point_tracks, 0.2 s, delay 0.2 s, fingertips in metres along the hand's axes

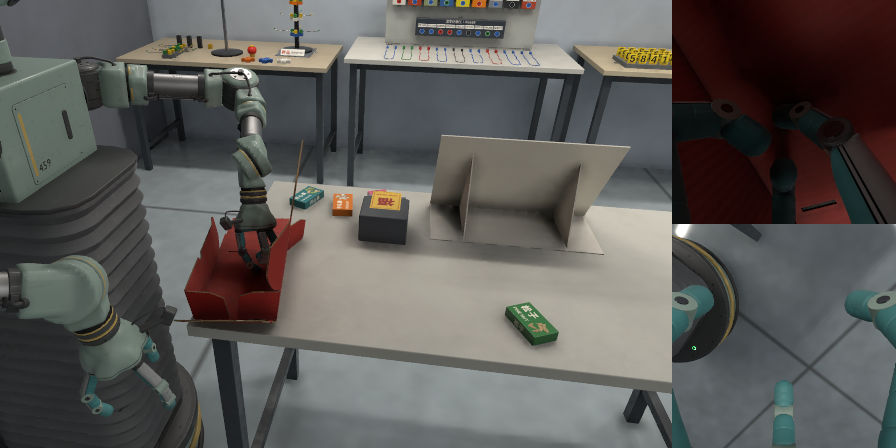R -311 264 821, 16 76 63, 2 64 -77, 103, tips 0 -63 147, 49 28 146, -51 29 147. L -177 101 1161, 4 99 12, -100 3 6, 10, tips 0 -2 144, 16 -9 108, -17 -10 109. Base. Camera 1469, 1 -86 -50
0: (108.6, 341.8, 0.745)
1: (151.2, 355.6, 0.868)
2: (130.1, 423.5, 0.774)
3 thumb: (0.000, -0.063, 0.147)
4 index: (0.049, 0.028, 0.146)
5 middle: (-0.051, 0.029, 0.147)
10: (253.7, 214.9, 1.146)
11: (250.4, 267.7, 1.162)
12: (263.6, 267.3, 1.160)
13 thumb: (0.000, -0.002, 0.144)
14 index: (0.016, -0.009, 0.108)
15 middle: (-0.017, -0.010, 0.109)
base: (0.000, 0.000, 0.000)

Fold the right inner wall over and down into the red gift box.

0: (126.5, 342.0, 0.741)
1: (167.7, 355.9, 0.859)
2: (155.4, 412.8, 0.786)
3 thumb: (0.000, -0.050, 0.146)
4 index: (0.039, 0.023, 0.146)
5 middle: (-0.041, 0.023, 0.147)
10: (252.4, 220.5, 1.151)
11: (244.0, 272.8, 1.169)
12: (265.3, 272.6, 1.166)
13 thumb: (0.000, 0.030, 0.156)
14 index: (0.016, -0.009, 0.109)
15 middle: (-0.016, -0.009, 0.109)
